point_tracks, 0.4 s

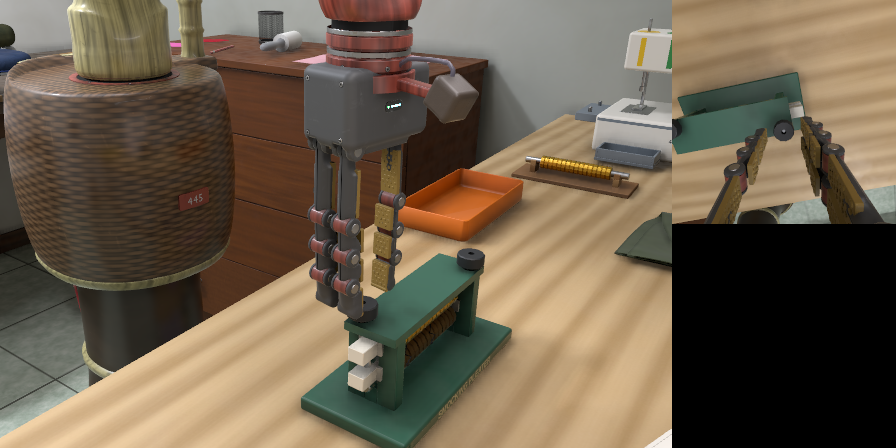R 22 44 556, -1 92 38, -71 26 -66, 42. Camera 383, 1 -93 -38
0: (365.3, 137.6, 0.510)
1: (385.2, 264.0, 0.576)
2: (335.4, 287.2, 0.535)

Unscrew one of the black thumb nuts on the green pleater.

0: (365.9, 157.2, 0.516)
1: (386.4, 280.3, 0.582)
2: (335.3, 303.6, 0.542)
